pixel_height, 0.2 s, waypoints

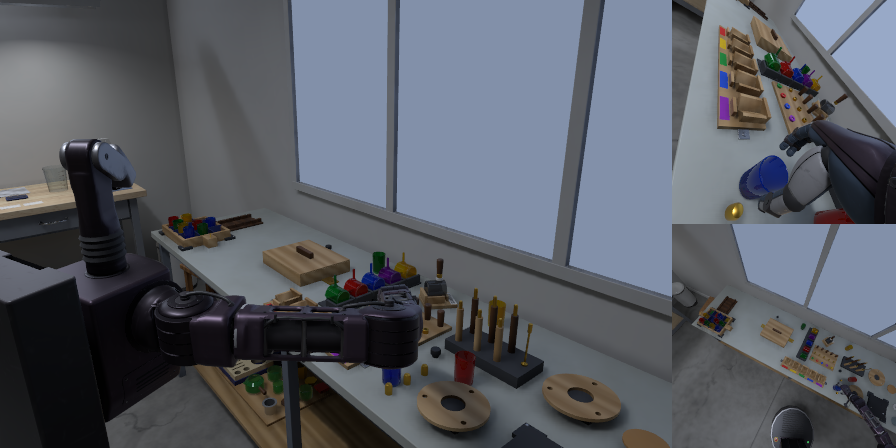R 112 638 997, 0 100 0, 15 0 99, 58, tips 12 4 105, 20 75 105, 5 75 106, -8 34 56, -18 33 50. Base. Camera 732, -1 31 95, 100 2 0

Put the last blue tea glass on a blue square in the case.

R389349092500500500501t500499500i500501500m500501500r500500500l500500500 B500500500
